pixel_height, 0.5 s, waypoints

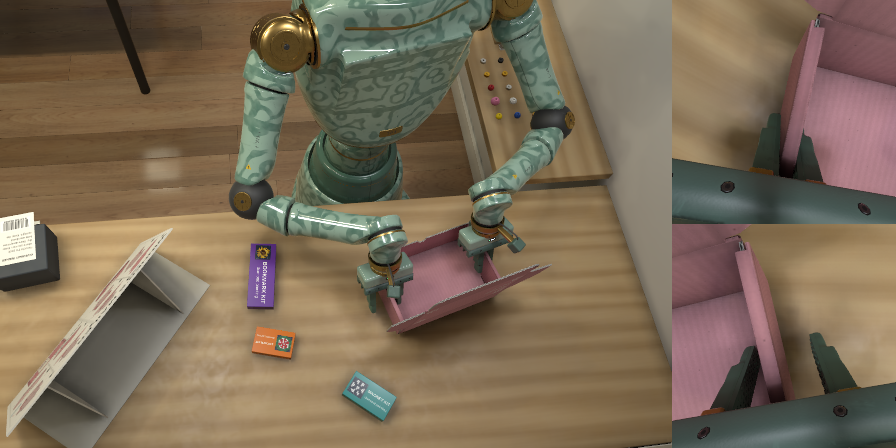R 189 1217 377, 12 92 -38, -94 -2 -35, 50. L 416 1211 468, 16 92 -37, -93 1 -38, 9. Base. Camera 1243, 6 91 42, 100 -7 0

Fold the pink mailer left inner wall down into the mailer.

R384301025500500499500 L480266022500500502499 B500500500
